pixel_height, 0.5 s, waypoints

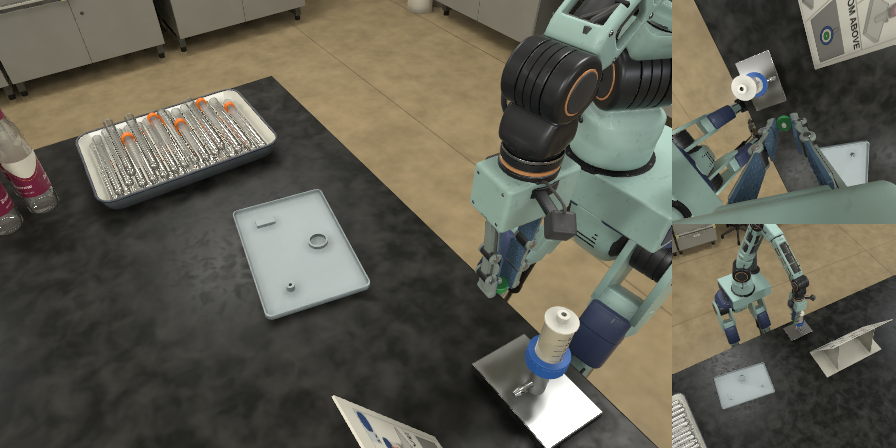R 186 533 450, 0 100 0, -91 0 -42, 24. Base. Camera 763, -4 69 72, 100 5 0

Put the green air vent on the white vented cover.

R571289249500500499491 B500500500
